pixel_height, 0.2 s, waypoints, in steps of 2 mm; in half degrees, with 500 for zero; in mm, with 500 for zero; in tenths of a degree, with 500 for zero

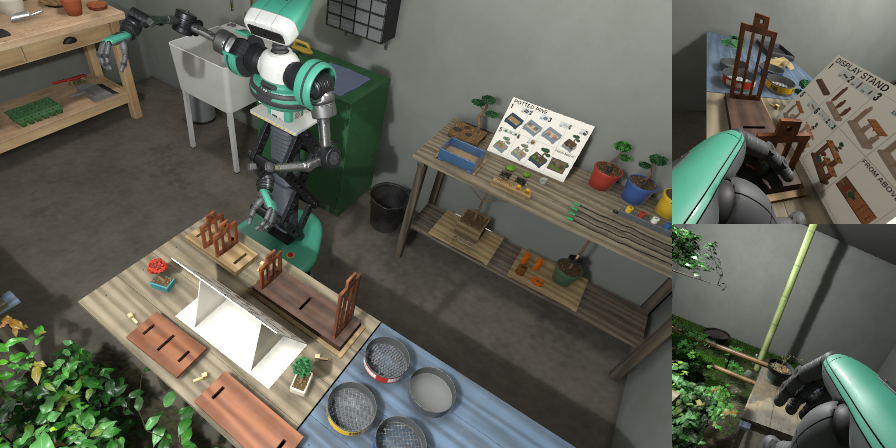R -744 753 1531, -2 85 -52, -60 -43 -67, 29, tips 15 25 124, 21 69 125, 4 69 126, -12 70 122, -28 71 110. L -201 1111 1122, -49 58 -65, -79 4 62, 29, tips 15 -25 124, 21 -69 126, 4 -69 125, -12 -70 122, -28 -73 110. Base. Camera 2112, 6 69 72, 100 -9 0

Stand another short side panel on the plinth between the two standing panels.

R115066680500500500501t500500500i500501500m500500500r500501500l500500500 L243216501500500501499t500500500i500500500m500500500r500501500l500500500 B500500500
